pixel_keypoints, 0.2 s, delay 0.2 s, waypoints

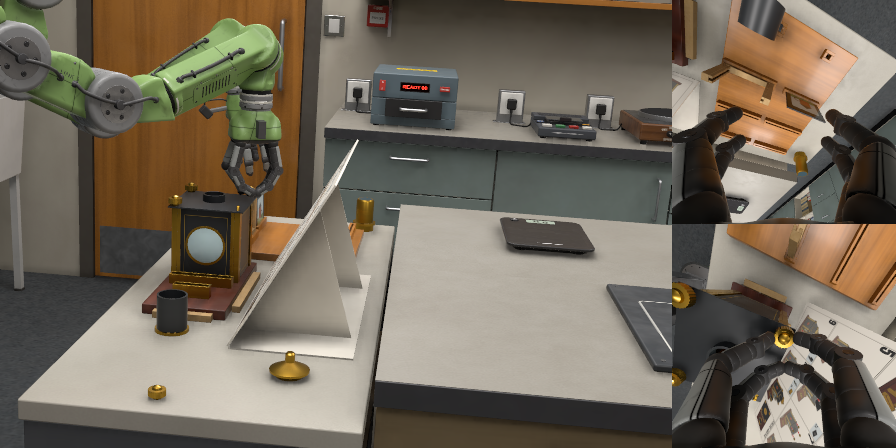R -153 -63 1716, -6 97 25, 95 -3 32, 18, tips 19 -16 146, 18 17 146, -18 6 142, -18 -6 142. L -176 -130 1956, 13 94 31, -30 -26 92, 93, tips 18 54 147, 18 -54 146, -18 -54 147, -18 54 147. Base. Camera 543, 6 -97 -25

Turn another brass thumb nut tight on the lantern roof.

R419351500406447498427447501t500497500i500502500m500503501r500497501 L407323500410399501422414498t500500500i500500500m500500500r500500500 B500501500
